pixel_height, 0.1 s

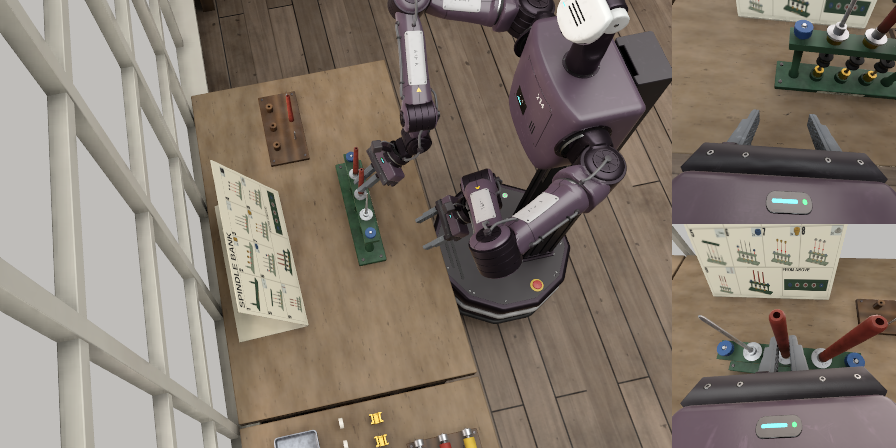R 32 1561 793, -66 70 -27, -37 0 93, 14. L 205 1648 687, -70 70 -14, -21 0 98, 69. Base. Camera 1744, -2 92 40, 100 2 0

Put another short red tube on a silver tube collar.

R360184181500501500519 L424232095 B500500500
